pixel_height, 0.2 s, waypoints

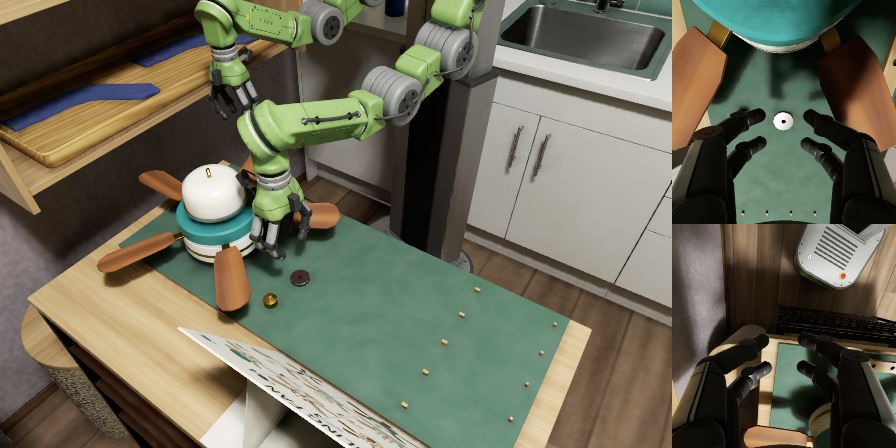R -268 648 1085, 0 100 0, 89 0 -45, 31, tips 18 -24 146, 18 23 146, -18 23 146, -18 -23 146. L -120 682 667, 1 100 0, 58 -1 81, 42, tips 19 29 147, 18 -29 147, -18 -29 146, -18 29 146. Base. Camera 786, -2 69 72, 100 3 0

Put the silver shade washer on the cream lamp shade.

R236113138500500500501t500500500i500500500m500500500r500500500 L291252080500500500501t500500500i500500500m500499500r500500500 B500500500
